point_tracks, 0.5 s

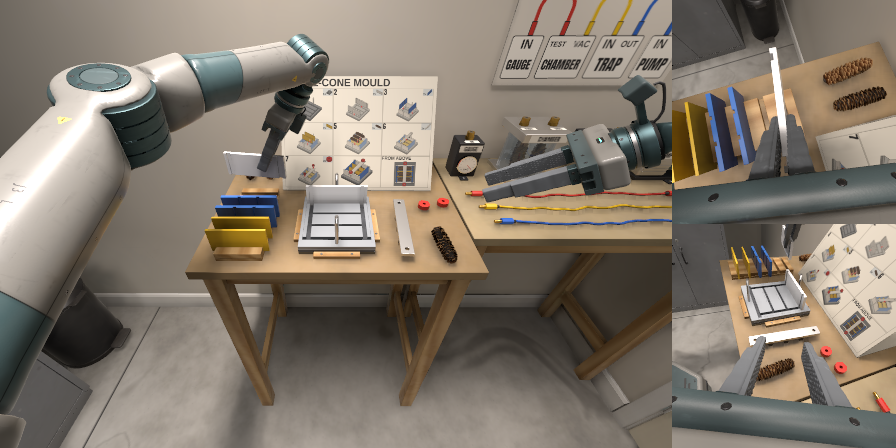R 285 -70 521, -74 22 63, 42 -58 69, 50. L -177 -149 709, -46 63 63, 15 -64 75, 8. Base. Head 0 40. Camera 459, 0 -76 -65
0: (575.6, 161.3, 0.445)
1: (490.6, 194.6, 0.497)
2: (492.3, 175.7, 0.546)
10: (280.0, 121.9, 0.634)
11: (265.3, 160.2, 0.720)
12: (261.5, 165.8, 0.698)
base: (0.000, 0.000, 0.000)
head: (0.001, 0.699)

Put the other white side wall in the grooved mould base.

0: (575.3, 161.2, 0.445)
1: (490.4, 194.5, 0.497)
2: (492.1, 175.6, 0.546)
10: (282.1, 127.6, 0.597)
11: (273.0, 164.0, 0.696)
12: (267.2, 167.4, 0.683)
head: (0.000, 0.700)
